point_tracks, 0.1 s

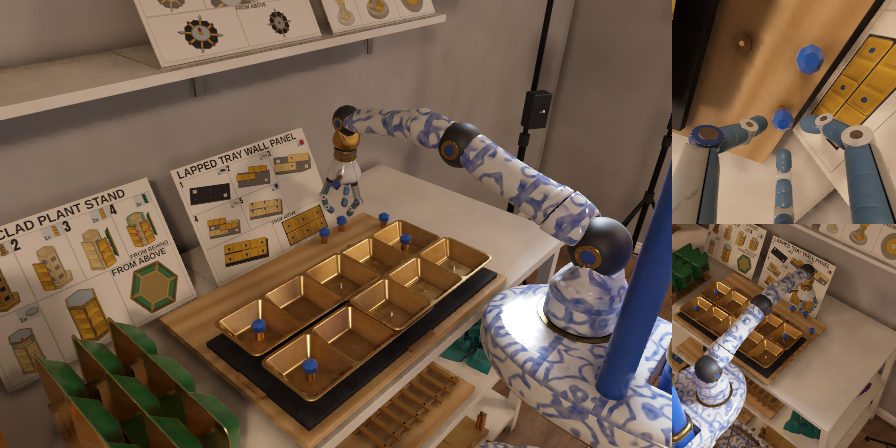R 16 -46 1505, -5 85 53, -72 -40 57, 41, tips 0 -28 146, 25 14 146, -25 14 147. Base. Camera 810, 1 -87 -50
0: (343.2, 166.7, 1.442)
1: (348.9, 210.6, 1.488)
2: (332.8, 202.1, 1.523)
3: (0.000, -0.028, 0.146)
4: (0.025, 0.014, 0.146)
5: (-0.025, 0.014, 0.147)
base: (0.000, 0.000, 0.000)

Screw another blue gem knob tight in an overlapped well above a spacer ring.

0: (342.2, 170.6, 1.450)
1: (348.7, 214.4, 1.493)
2: (332.4, 206.4, 1.529)
5: (-0.024, 0.014, 0.147)
